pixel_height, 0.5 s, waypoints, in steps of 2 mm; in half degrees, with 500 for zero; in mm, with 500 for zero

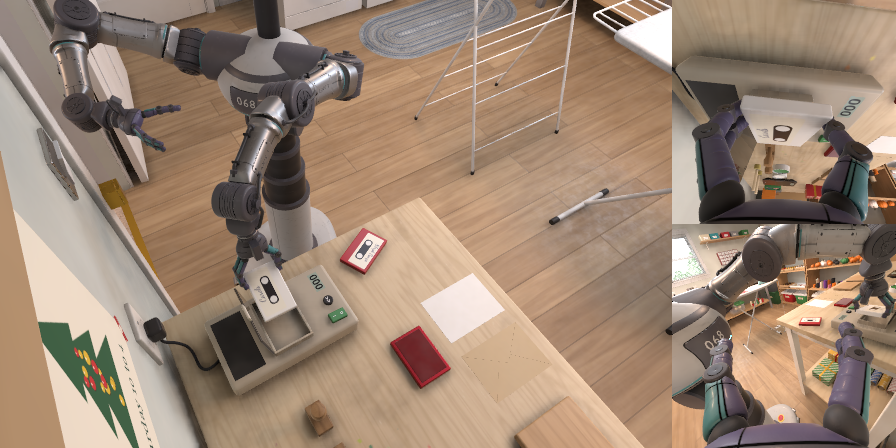R -331 616 680, 99 7 -15, -16 14 -98, 83, tips 0 -50 96, 8 49 97, -8 49 97. L -135 741 416, 14 96 -26, 86 2 52, 59, tips 0 36 96, 8 -34 97, -8 -34 97. Camera 1707, 1 81 58, 100 -1 0

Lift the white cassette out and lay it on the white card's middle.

R167126545 L363268487487500492485t500476497i500519498m500520498
